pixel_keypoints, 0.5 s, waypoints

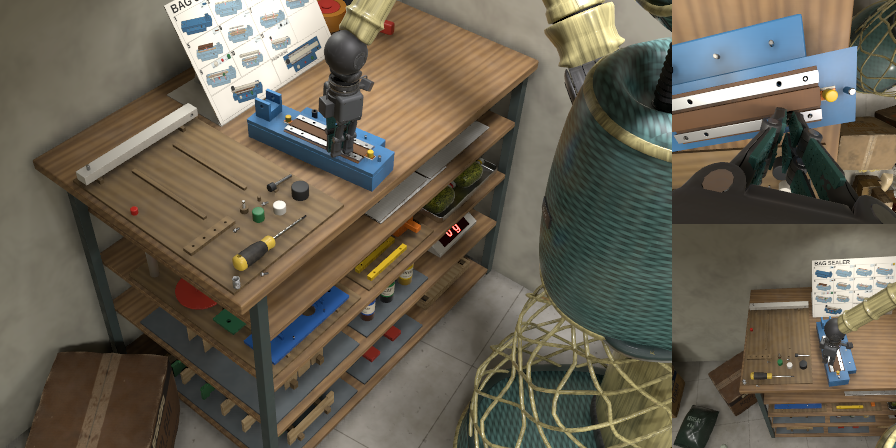R 8 -170 1876, -5 73 68, 47 61 -63, 7. Base. Camera 1276, 0 -71 -70

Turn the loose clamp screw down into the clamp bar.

R507311501507373502501380505 B500500500
